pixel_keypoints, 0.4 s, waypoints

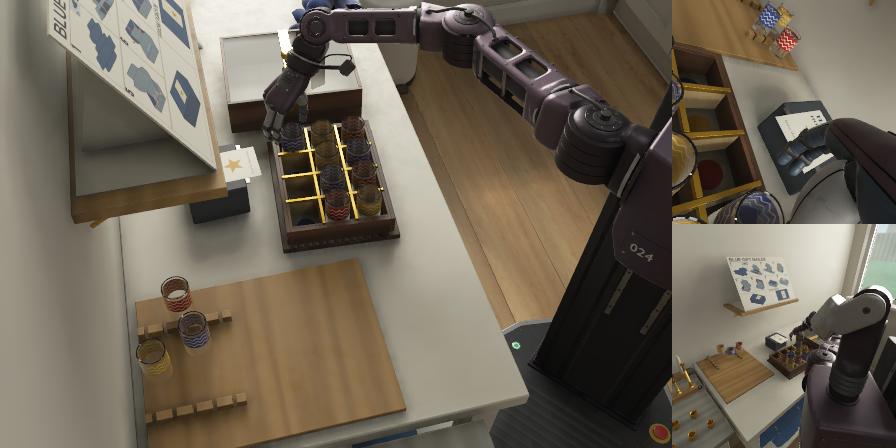R -90 -185 1407, -2 61 80, -68 57 -46, 63, tips 13 1 105, 20 77 105, 6 76 106, -8 34 53, -19 34 48. Base. Camera 1102, 0 -61 -79

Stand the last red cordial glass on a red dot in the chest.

R419356428432405438396441431t500499500i500501500m500500500r500500503l501499502 B500500500
